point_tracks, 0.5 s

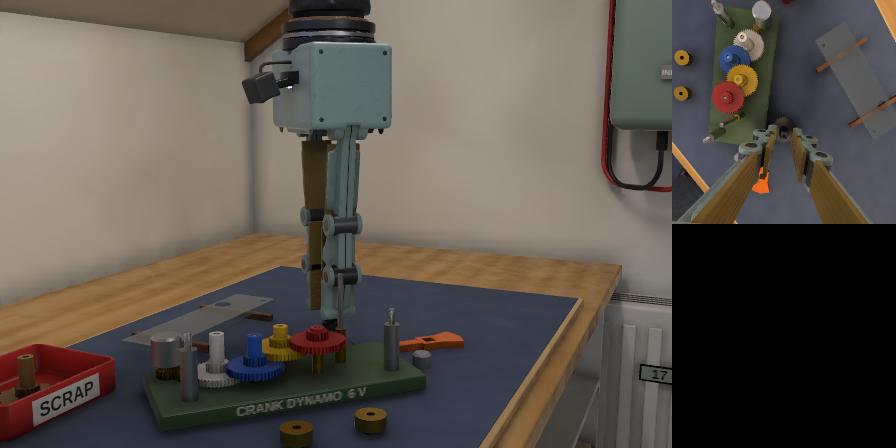R -6 67 753, 1 99 16, -38 -15 91, 26. Camera 259, 0 -99 -16
0: (328.6, 170.5, 0.734)
1: (338.2, 294.3, 0.732)
2: (321.2, 283.9, 0.774)

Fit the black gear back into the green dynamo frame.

0: (328.9, 179.3, 0.735)
1: (333.3, 299.7, 0.745)
2: (325.9, 295.0, 0.763)
